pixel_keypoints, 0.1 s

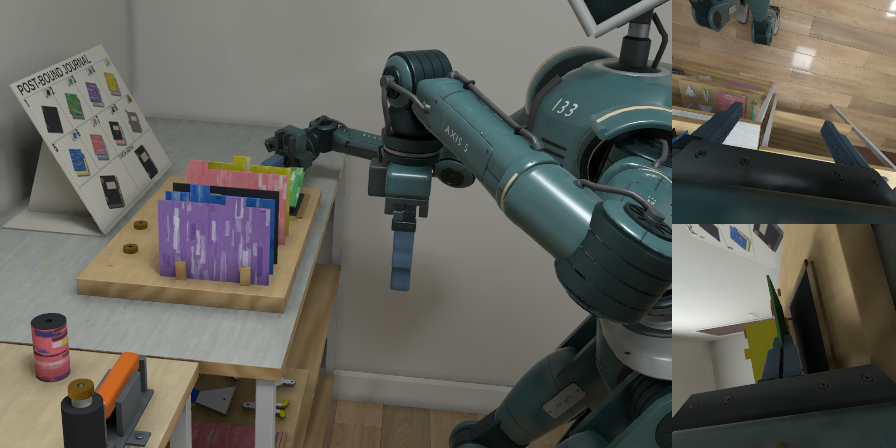R -149 -97 1604, -59 44 -67, -3 82 57, 2. L 78 38 954, -4 92 39, -12 38 -92, 110. Base. Camera 586, 5 -93 -37

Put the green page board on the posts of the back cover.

R461390500423419502424430500 L574401500 B500500500
